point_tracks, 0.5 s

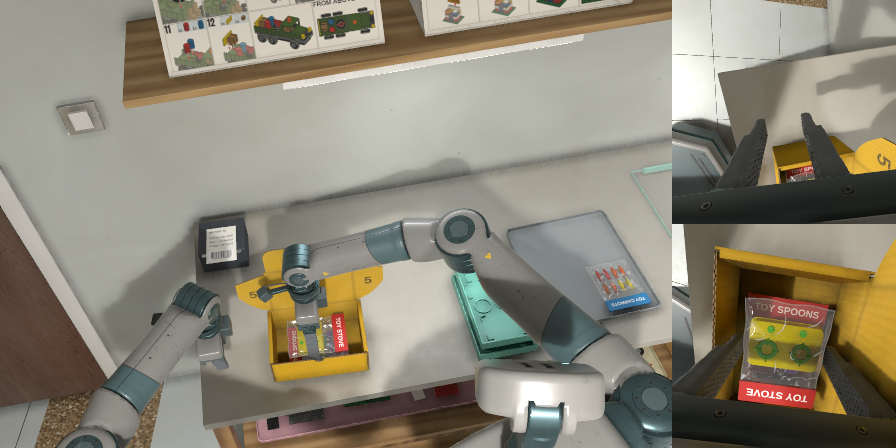R -54 255 1665, 8 66 75, -10 -74 67, 100. L -247 276 1552, 4 49 87, -17 -85 49, 44. Base. Camera 1473, -7 -66 -75
0: (305.8, 303.7, 1.575)
1: (313.5, 356.4, 1.625)
2: (309.3, 312.5, 1.705)
10: (209.4, 331.7, 1.447)
11: (218.4, 338.1, 1.567)
12: (221.3, 366.1, 1.536)
base: (0.000, 0.000, 0.000)

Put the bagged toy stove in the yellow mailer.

0: (306.2, 307.1, 1.584)
1: (314.1, 362.2, 1.629)
2: (309.4, 312.9, 1.718)
10: (209.4, 331.8, 1.447)
11: (218.4, 338.1, 1.567)
12: (221.3, 366.2, 1.536)
